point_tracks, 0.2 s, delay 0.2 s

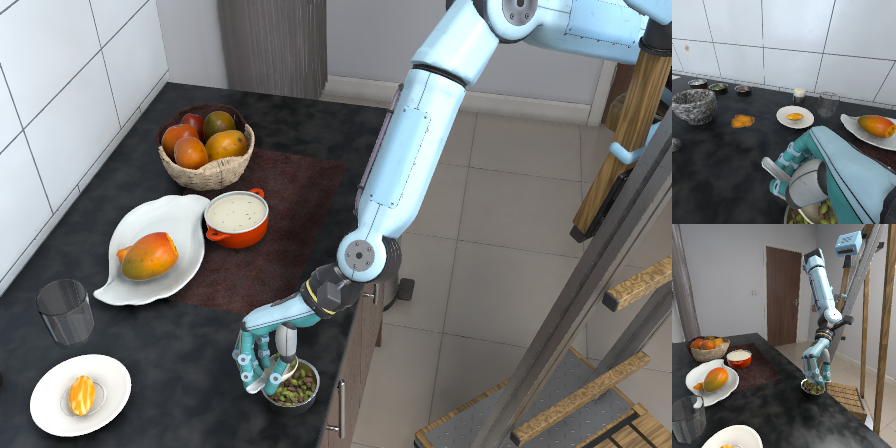R -108 219 1013, -20 96 18, -96 -23 16, 9, tips 15 31 125, 21 56 126, 5 55 125, -13 55 121, -28 51 109. Camera 953, -1 -74 -67
0: (273.5, 298.8, 0.991)
1: (267.7, 382.7, 1.011)
2: (248.0, 377.3, 1.015)
3: (0.015, 0.031, 0.125)
4: (0.021, 0.056, 0.126)
5: (0.005, 0.055, 0.125)
6: (-0.013, 0.055, 0.121)
7: (-0.028, 0.051, 0.109)

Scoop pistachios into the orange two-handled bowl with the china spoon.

0: (255.0, 249.7, 1.037)
1: (242.2, 327.7, 1.064)
2: (229.7, 323.3, 1.067)
3: (0.015, 0.045, 0.121)
4: (0.020, 0.048, 0.123)
5: (0.005, 0.053, 0.124)
6: (-0.012, 0.052, 0.120)
